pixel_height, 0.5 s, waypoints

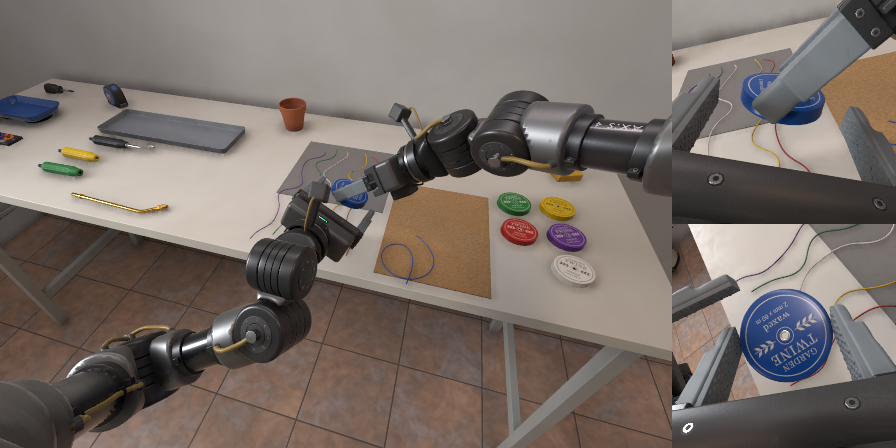R 31 394 514, -71 63 32, 57 25 79, 69. L 14 398 485, 41 17 90, 82 37 -44, 95. Camera 515, 0 69 73, 100 0 0

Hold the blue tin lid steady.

R352187121500500500491 L349192112500500500500
